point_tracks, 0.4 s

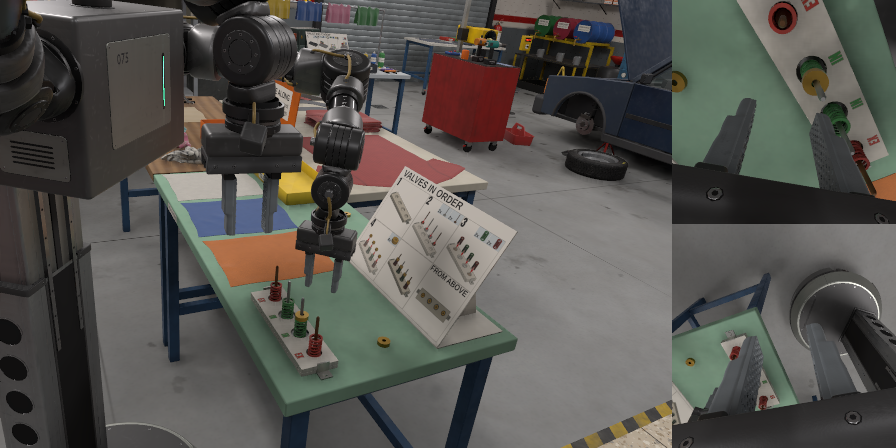R -109 -2 671, -11 91 41, -93 6 -37, 36. L -29 119 1085, -11 91 41, -96 -20 20, 44. Base. Camera 697, 11 -91 -41
0: (251.8, 127.8, 0.621)
1: (269.5, 220.4, 0.681)
2: (225.4, 223.0, 0.661)
10: (326.8, 228.1, 1.036)
11: (305.8, 278.1, 1.091)
12: (335.9, 285.3, 1.078)
base: (0.000, 0.000, 0.000)

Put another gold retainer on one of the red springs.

0: (252.6, 127.9, 0.622)
1: (270.2, 220.5, 0.681)
2: (226.0, 223.0, 0.661)
10: (369.5, 237.6, 1.049)
11: (346.1, 287.3, 1.101)
12: (376.8, 292.8, 1.095)
base: (0.000, 0.000, 0.001)
